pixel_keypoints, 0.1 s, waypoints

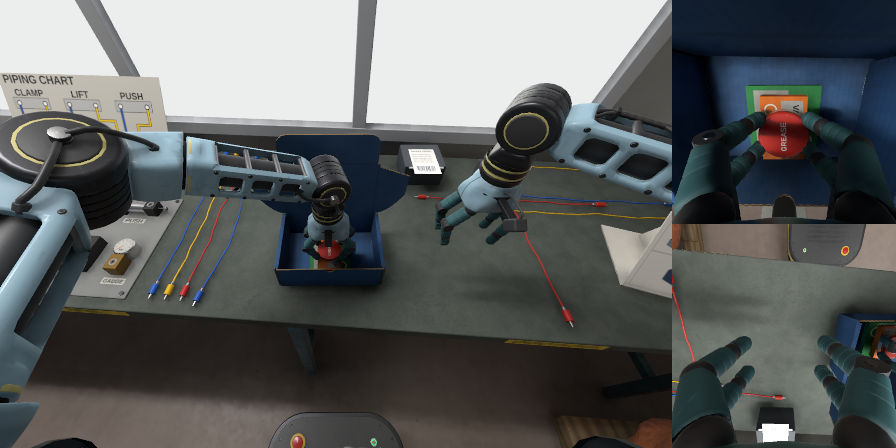R 240 13 502, 0 63 77, -100 2 -1, 68, tips 19 -41 131, 19 43 131, -19 43 131, -19 -42 131. L -15 56 629, 0 57 82, 100 -1 1, 35, tips 19 25 130, 19 -26 131, -19 -28 131, -19 27 131. Base. Head 0 51. Camera 577, 0 -63 -77

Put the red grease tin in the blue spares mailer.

R654427504640496511608503498t500513500i500488500m500489500r500512500 L491485485506530488479531488t500502500i500498500m500498500r500502500 B500500500 E497500
